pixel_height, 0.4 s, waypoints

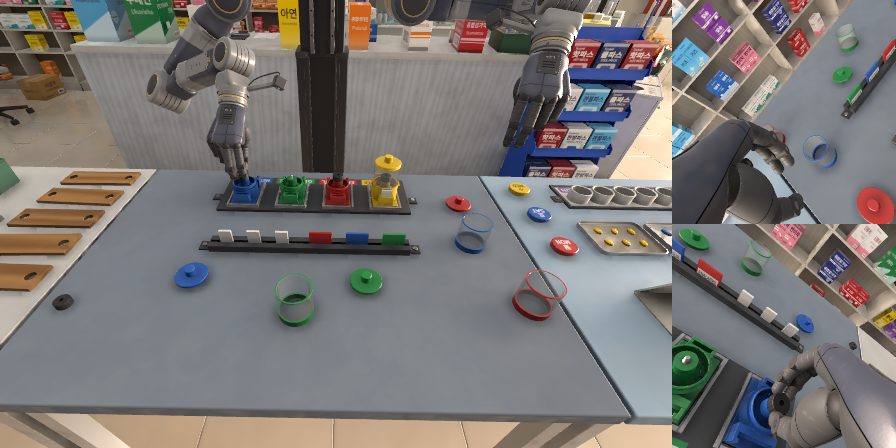R -207 368 628, 1 100 0, -8 0 -100, 17, tips 14 32 124, 24 63 124, 6 64 124, -10 42 56, -22 41 51. L 336 242 558, 0 100 0, 36 0 93, 29, tips 15 -25 125, 23 -69 126, 6 -69 125, -10 -40 66, -21 -39 60. Base. Camera 445, 1 64 77, 100 -2 0

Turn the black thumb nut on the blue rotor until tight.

R242170076500519501485t505518494i498492498m500493497r499501500l500500500 L512134203t500500500i500500500m500500500r500500499l500500500 B500500500
